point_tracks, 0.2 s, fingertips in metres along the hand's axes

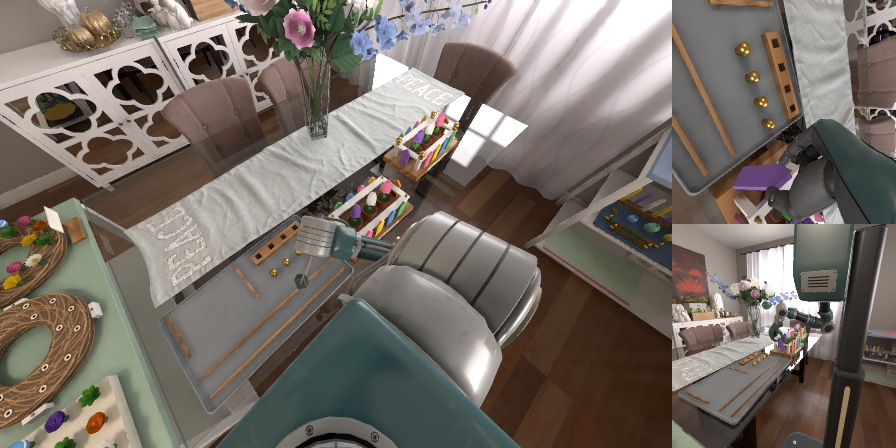R -29 53 663, 51 20 83, -80 -23 55, 17, tips 16 24 125, 15 68 125, 7 45 63, -10 42 56, -22 41 51. Base. Head -46 60. Camera 755, 0 -49 -87
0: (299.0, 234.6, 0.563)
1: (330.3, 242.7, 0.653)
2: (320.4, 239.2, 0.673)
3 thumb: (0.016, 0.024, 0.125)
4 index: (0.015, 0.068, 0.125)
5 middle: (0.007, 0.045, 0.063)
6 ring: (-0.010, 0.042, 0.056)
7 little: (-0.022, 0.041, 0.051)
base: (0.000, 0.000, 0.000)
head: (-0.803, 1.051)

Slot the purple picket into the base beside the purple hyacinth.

0: (298.0, 230.0, 0.572)
1: (328.7, 235.9, 0.664)
2: (323.5, 233.0, 0.676)
3 thumb: (0.017, 0.038, 0.122)
4 index: (0.017, 0.055, 0.122)
7 little: (-0.021, 0.041, 0.051)
